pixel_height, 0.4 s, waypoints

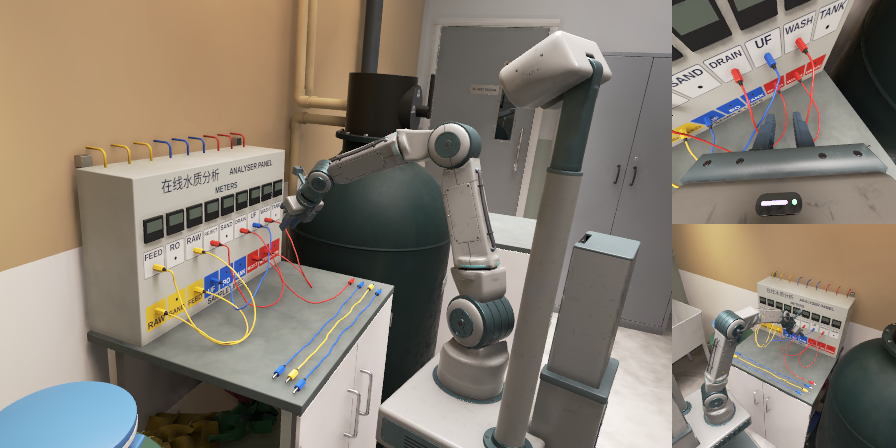R -114 389 1296, -43 77 48, 73 -1 68, 25. Base. Camera 605, 2 28 96, 100 -7 0

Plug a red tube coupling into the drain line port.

R317235179499551500500 B500500500
